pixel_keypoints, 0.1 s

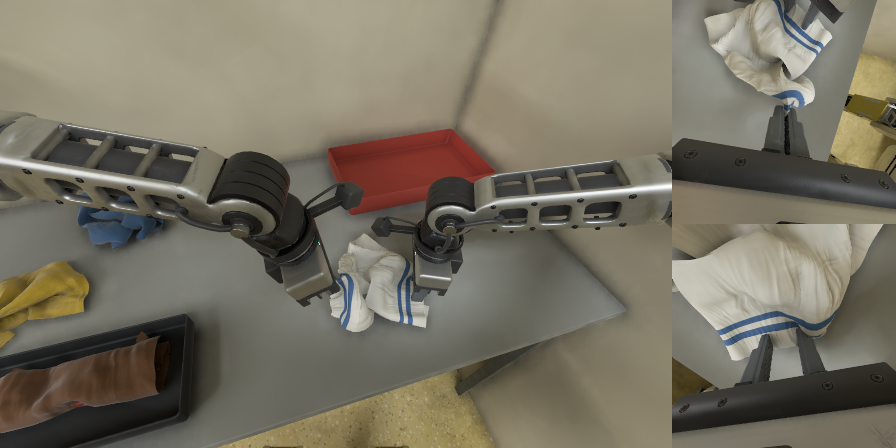R 151 115 530, 0 66 75, 16 -74 65, 30. L -9 88 423, 33 55 77, 29 71 -64, 2. Base. Head 0 49. Camera 488, 0 -66 -75

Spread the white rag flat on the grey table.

R596536503580609508579577500 L458527501495595504492580497 B500500500 E500501
